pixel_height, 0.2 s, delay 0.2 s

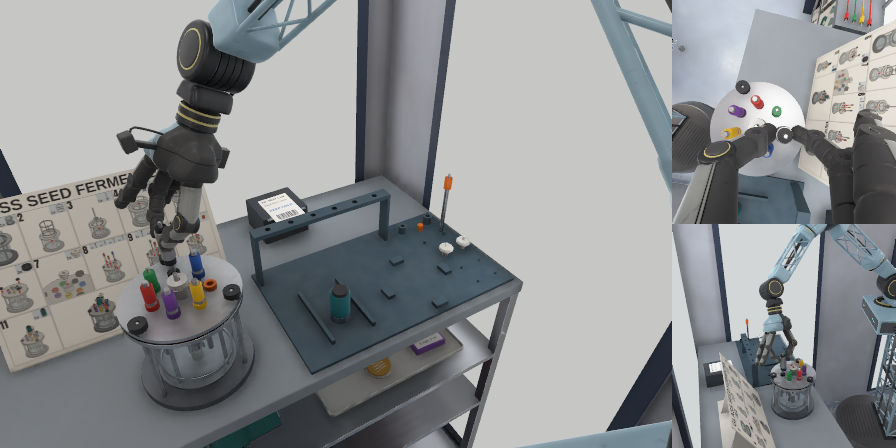R -276 423 581, -39 89 -25, -61 -5 79, 16, tips 0 -21 175, 30 103 173, 0 19 178, -30 99 175. Camera 690, -1 58 82, 100 1 0

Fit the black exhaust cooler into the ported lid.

R163233261500500500485t500513495i500506496m500480491r500500500
